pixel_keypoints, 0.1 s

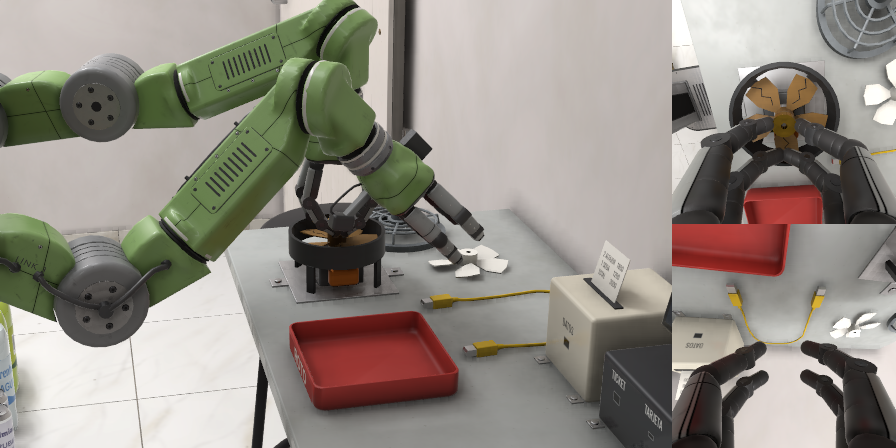R 138 12 1319, 64 59 49, -36 -34 87, 36, tips 18 -26 147, 18 26 146, -18 26 146, -18 -26 147. L 3 0 1454, 0 93 36, 99 -4 10, 19, tips 18 17 146, 18 -18 146, -18 -6 143, -18 6 143. Base. Camera 609, 0 -93 -36

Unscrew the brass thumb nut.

R552422500627528499604501502t500500500i500501501m500500500r500500500 L508366502514494505500500499t500484494i500522491m500510495r500490495 B500500500
